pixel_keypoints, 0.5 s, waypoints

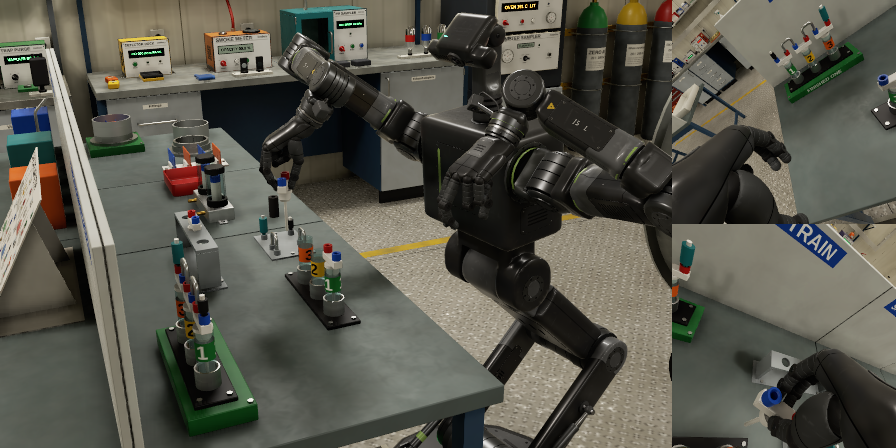R -106 -84 1527, 3 93 36, -100 2 3, 13, tips 15 34 125, 23 62 125, 6 61 126, -10 43 56, -22 42 51. L 223 -13 1270, 3 93 36, 85 -21 48, 56, tips 15 -11 125, 24 -82 125, 7 -82 125, -10 -40 66, -21 -39 60. Base. Camera 706, -3 -93 -36

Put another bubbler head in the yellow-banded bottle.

R477372468484458472475461466t502523491i499491497m499488495r500500501l500500500 L631385500647480501611495499t500500500i500499500m500500500r500500499l500500500 B500500500
